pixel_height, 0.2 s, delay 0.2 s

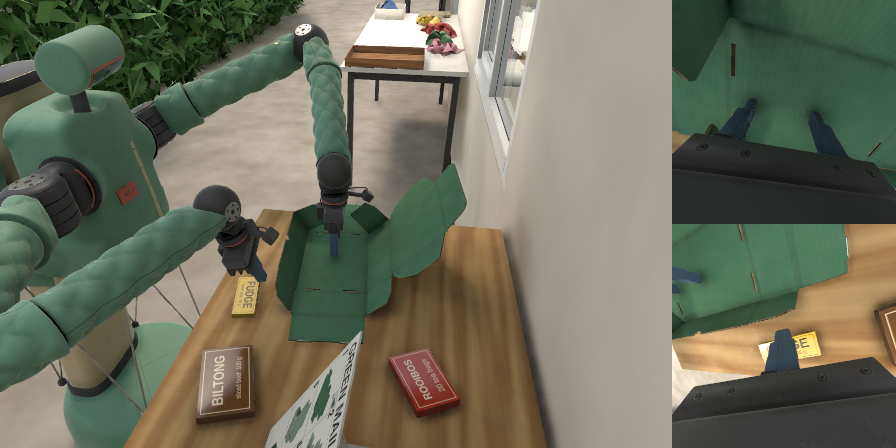R -164 659 841, 28 93 22, -7 24 -97, 0. L -3 731 1073, 1 100 1, -6 1 -100, 74. Base. Camera 753, 0 53 85, 100 0 0

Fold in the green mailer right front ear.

R268286054500500501501 L335245009500500500500 B500500499
